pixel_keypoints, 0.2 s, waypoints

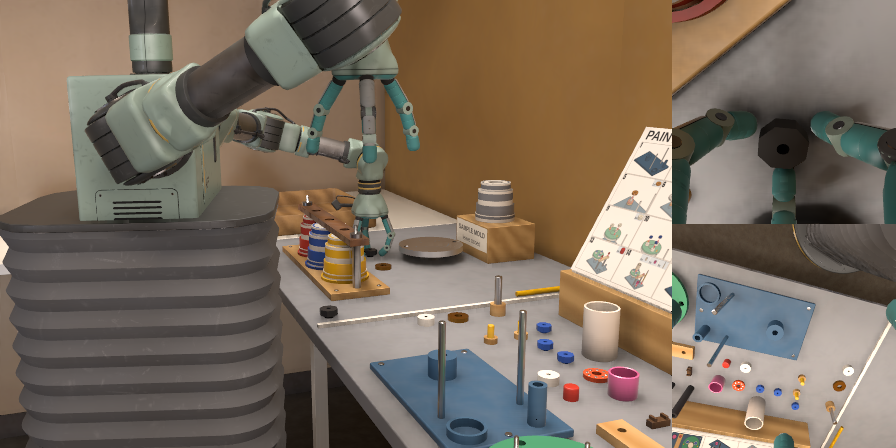R 40 -106 979, 2 98 21, -3 -21 98, 142, tips 0 -82 147, 71 41 147, -71 41 147. L 88 67 1844, 2 98 21, -21 -21 96, 43, tips 0 30 147, 26 -15 147, -26 -15 147. Base. Camera 473, -2 -98 -21

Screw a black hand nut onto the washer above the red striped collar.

R527248500532392500524374500i500500500 L532469500530534498536540502t500495500i496503500m504502500 B500500500
